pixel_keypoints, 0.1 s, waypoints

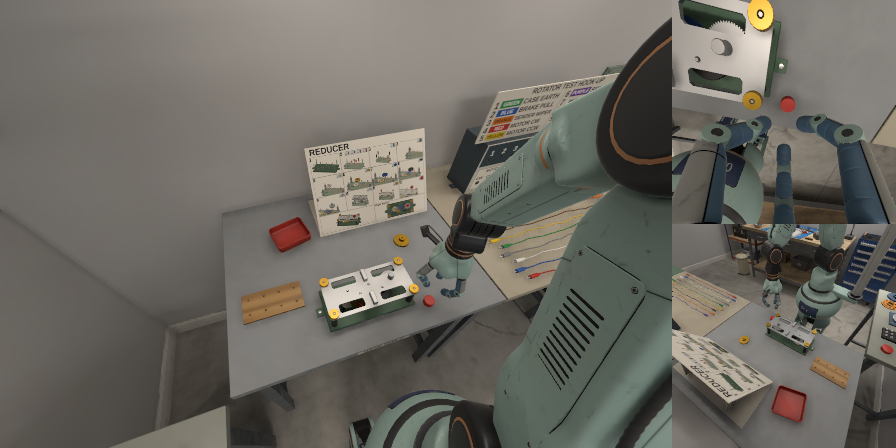R 259 150 657, 0 66 75, 100 0 0, 34, tips 0 -25 146, 21 12 146, -22 12 146. Base. Camera 715, 0 -65 -76

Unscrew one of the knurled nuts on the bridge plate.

R615532448585569467610581444t500500501i500500501m499500501 B500500500
